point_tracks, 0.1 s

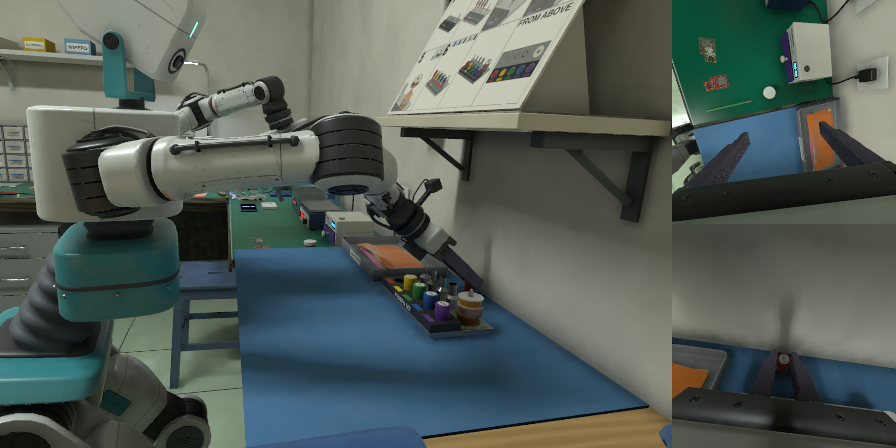R 276 111 897, 72 62 32, 23 21 -95, 24. L -82 -97 1160, 33 90 29, 92 -37 13, 128. Base. Camera 326, 4 -98 -21
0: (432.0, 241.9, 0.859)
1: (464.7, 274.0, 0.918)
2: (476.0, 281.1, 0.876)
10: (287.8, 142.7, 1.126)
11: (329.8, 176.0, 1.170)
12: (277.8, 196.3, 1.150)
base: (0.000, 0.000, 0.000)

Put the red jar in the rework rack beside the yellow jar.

0: (431.8, 238.9, 0.857)
1: (465.2, 271.7, 0.914)
2: (475.1, 277.8, 0.877)
10: (287.8, 142.6, 1.126)
11: (329.8, 175.9, 1.170)
12: (277.7, 196.2, 1.150)
